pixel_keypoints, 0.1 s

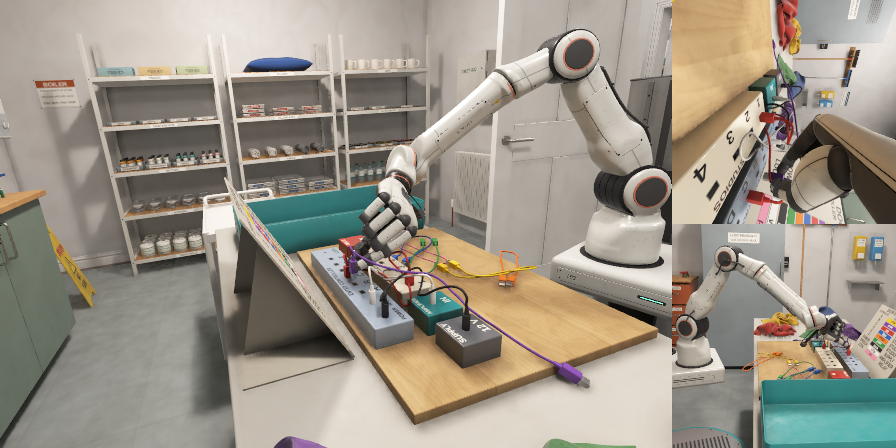R 47 72 729, -71 69 -13, 33 16 -93, 0, tips 22 52 176, 22 82 178, 9 64 89, -14 61 79, -31 59 72. Base. Camera 388, -6 -96 -29

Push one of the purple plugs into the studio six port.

R563491498520552495523555503t500508498i501491498m500500500r500500500l501500500 B500500500
